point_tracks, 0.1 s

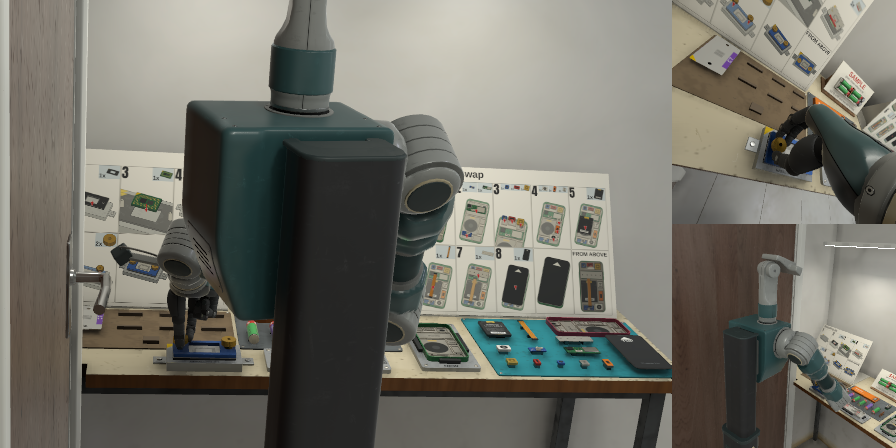R -255 187 1790, -8 94 32, 5 -31 95, 16, tips 16 31 124, 24 64 125, 6 60 124, -10 43 56, -22 42 51. Base. Camera 768, 9 -95 -29
0: (184.5, 268.3, 1.752)
1: (179.7, 340.2, 1.773)
2: (183.6, 331.2, 1.807)
3: (0.016, 0.031, 0.124)
4: (0.024, 0.064, 0.125)
5: (0.006, 0.060, 0.124)
6: (-0.010, 0.043, 0.056)
7: (-0.022, 0.042, 0.051)
base: (0.000, 0.000, 0.000)

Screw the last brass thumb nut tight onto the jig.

0: (181.9, 268.4, 1.749)
1: (177.9, 338.2, 1.778)
2: (182.8, 333.2, 1.798)
3: (0.020, 0.048, 0.119)
4: (0.022, 0.053, 0.122)
5: (0.006, 0.055, 0.122)
6: (-0.011, 0.042, 0.056)
7: (-0.021, 0.041, 0.052)
